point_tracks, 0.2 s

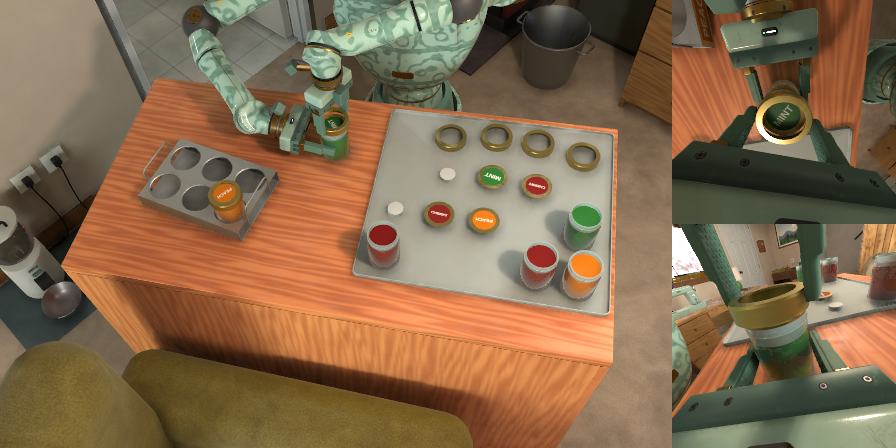R -3 -202 1624, 96 26 -10, -28 81 -51, 67. L -8 -242 1566, 8 54 84, 61 -69 39, 74. Base. Camera 1297, -9 -54 -84
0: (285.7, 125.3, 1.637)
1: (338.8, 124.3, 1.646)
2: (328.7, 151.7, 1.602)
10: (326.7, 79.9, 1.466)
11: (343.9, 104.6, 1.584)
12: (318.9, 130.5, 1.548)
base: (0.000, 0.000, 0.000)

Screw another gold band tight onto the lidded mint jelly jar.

0: (285.9, 125.4, 1.637)
1: (338.4, 126.1, 1.644)
2: (329.5, 150.1, 1.605)
10: (327.6, 83.7, 1.474)
11: (343.5, 109.3, 1.591)
12: (321.1, 132.5, 1.558)
